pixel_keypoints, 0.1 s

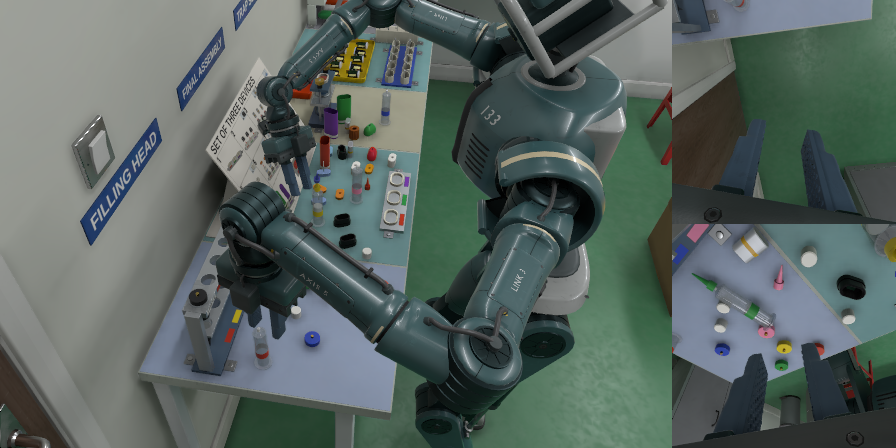R -76 -80 1249, 24 91 34, 62 -41 67, 29. L -98 140 820, 0 73 69, 87 34 -36, 30. Base. Camera 991, 0 -73 -69

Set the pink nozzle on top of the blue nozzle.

R449397528456480527473467522 L423560500 B500500500
